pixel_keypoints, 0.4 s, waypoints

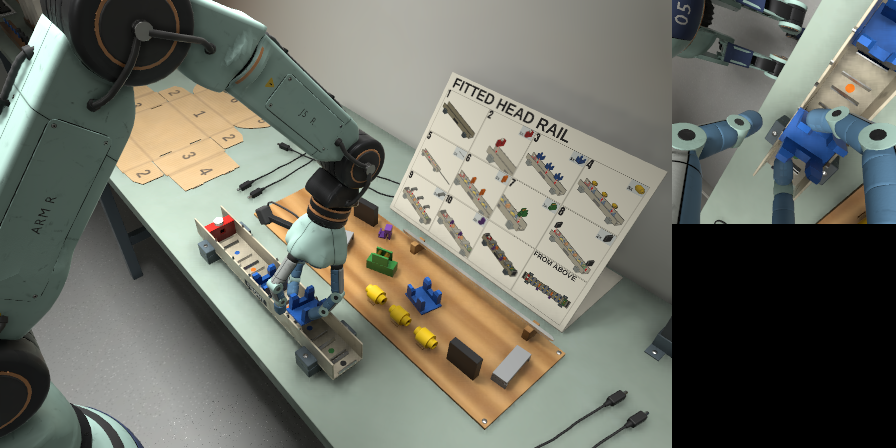R -61 120 837, -31 85 42, 71 -9 70, 43, tips 0 -29 147, 26 14 147, -27 15 147. Base. Camera 752, -2 -74 -67

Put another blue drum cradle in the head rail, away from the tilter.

R482524510449626518473617504t500500500i486498496m515498495 B500500500
